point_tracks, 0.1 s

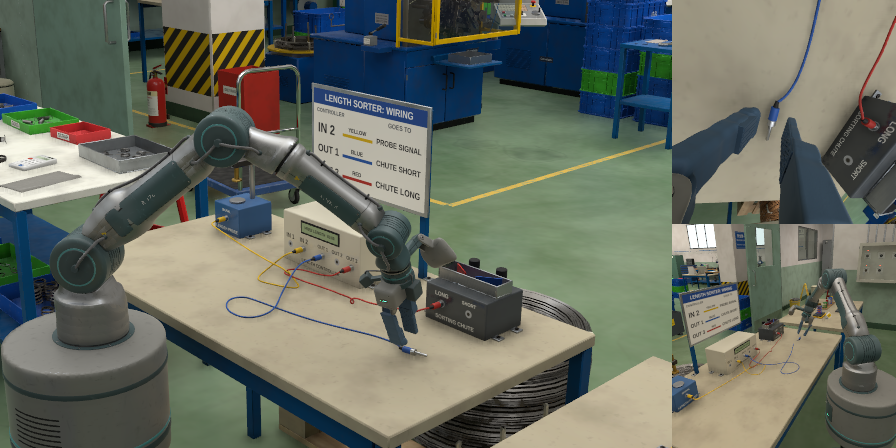R 155 222 2030, 20 81 55, 57 -56 61, 31. Base. Camera 1735, 1 -95 -32
0: (398.5, 284.0, 1.964)
1: (401.6, 335.2, 2.015)
2: (414.1, 320.2, 2.046)
base: (0.000, 0.000, 0.000)

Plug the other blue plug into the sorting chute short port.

0: (397.9, 295.0, 1.983)
1: (400.8, 345.4, 2.034)
2: (412.9, 330.3, 2.065)
